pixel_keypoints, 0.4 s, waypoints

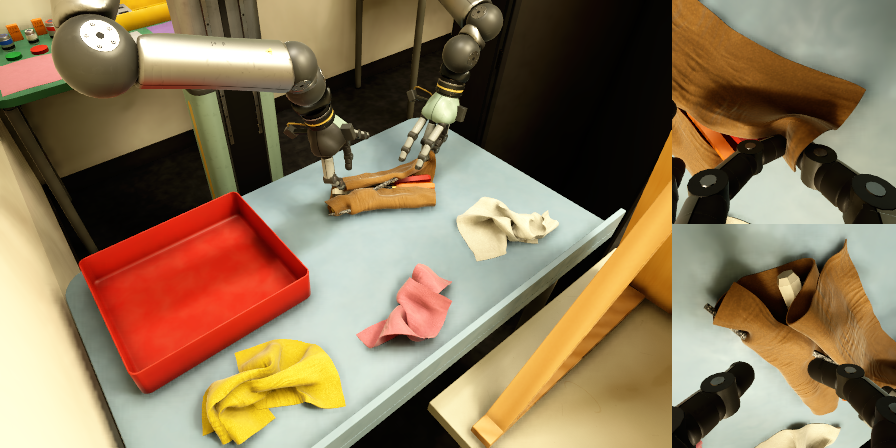R 18 -109 984, 32 59 74, 30 -80 51, 36, tips 0 -30 144, 23 98 133, 0 24 146, -23 102 130. L 222 -168 1105, -19 84 51, 65 -28 71, 0, tips 0 11 146, 23 -78 145, 0 -5 148, -23 -78 145. Base. Camera 714, -2 -71 -70

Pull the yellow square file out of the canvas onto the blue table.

R503353502515434496513405509t500502501i500504496m500503501r500501499 L606322500t500475487i500500500m500534478r500500500 B500500500
